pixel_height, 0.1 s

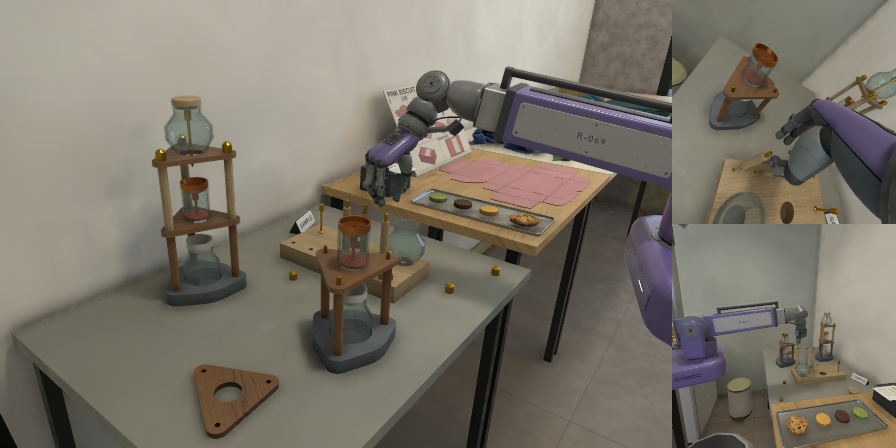R 111 359 972, 0 100 0, -87 0 -49, 26, tips 15 26 121, 24 67 123, 6 67 123, -9 31 78, -18 32 70. Base. Camera 587, 1 40 92, 100 -2 0

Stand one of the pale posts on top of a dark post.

R387199222501501500501t500500501i500501500m500502501r500499500l501500500 B500500500
